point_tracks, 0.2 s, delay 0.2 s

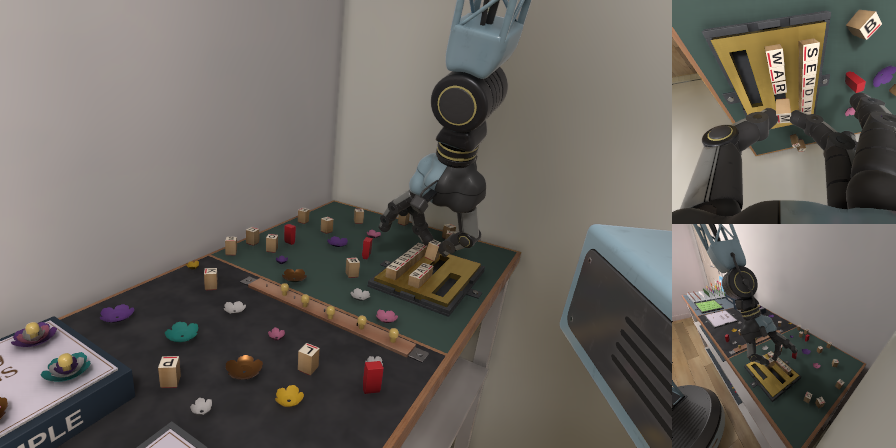R 181 29 793, -1 74 67, -72 -47 52, 14, tips 0 -20 175, 30 94 176, 0 17 178, -30 98 176. Base. Camera 394, 6 -93 -37
0: (447.7, 185.4, 0.713)
1: (443.6, 243.6, 0.784)
2: (427.9, 234.4, 0.802)
3: (0.000, -0.020, 0.175)
4: (0.030, 0.094, 0.176)
5: (0.000, 0.017, 0.178)
6: (-0.030, 0.098, 0.176)
base: (0.000, 0.000, 0.000)

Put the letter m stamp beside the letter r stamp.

0: (446.1, 194.5, 0.719)
1: (438.9, 249.5, 0.794)
2: (429.5, 243.8, 0.804)
3: (0.000, -0.002, 0.168)
5: (0.000, -0.011, 0.165)
